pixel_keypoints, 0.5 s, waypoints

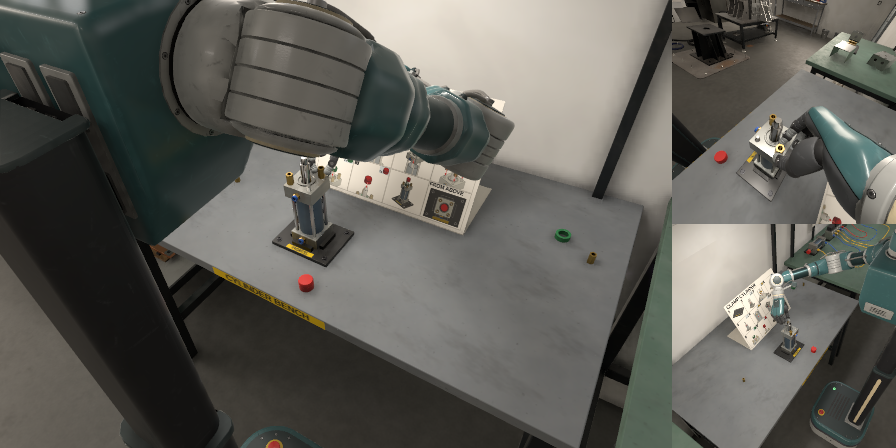R -31 -116 985, -9 95 31, -95 -18 27, 4, tips 15 32 124, 16 60 125, 7 44 74, -10 40 66, -21 39 60. Base. Camera 771, -6 -74 -67

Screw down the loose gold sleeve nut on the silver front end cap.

R496328495488417500481413502t501507498i501492497m500500498r500500499l500501498 B500500500
